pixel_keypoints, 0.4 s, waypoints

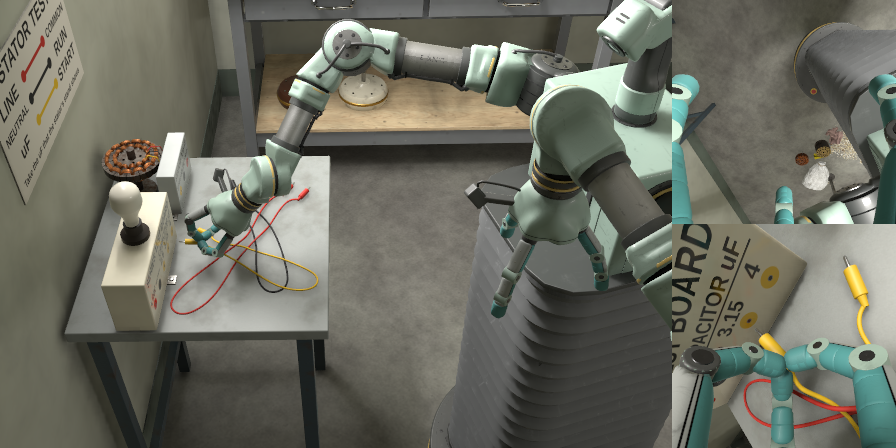R -281 37 1575, -66 54 52, 75 49 45, 2, tips 0 -7 130, 10 4 133, -9 3 133. L 259 62 995, 2 72 69, -29 -65 70, 142, tips 0 82 147, 71 -41 147, -71 -41 147. Base. Camera 1160, -2 -73 -69

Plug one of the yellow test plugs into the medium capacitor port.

R396480501358525502365530500t500501500i493497495m509497494 L713467500 B500500500
